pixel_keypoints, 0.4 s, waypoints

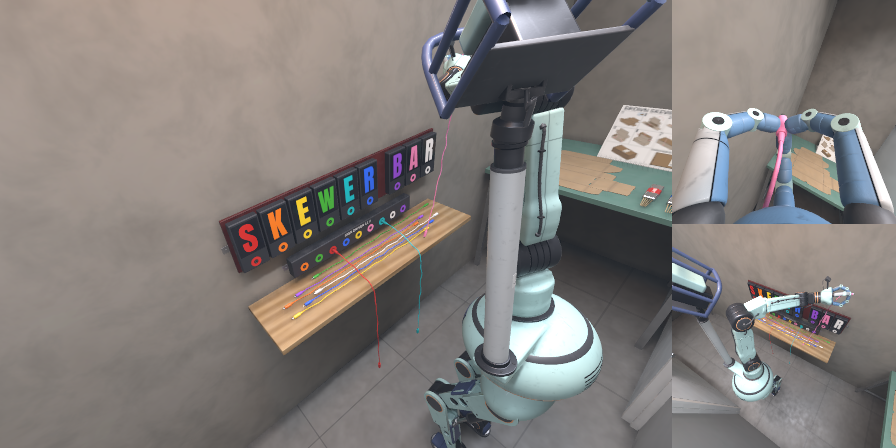R 445 -581 1088, 43 -69 58, 90 33 -27, 6, tips 0 -13 132, 8 5 132, -9 5 132. Base. Camera 1661, -10 -82 -56

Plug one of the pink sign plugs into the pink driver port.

R619260489624238486629239489t500514489i483490485m518488483
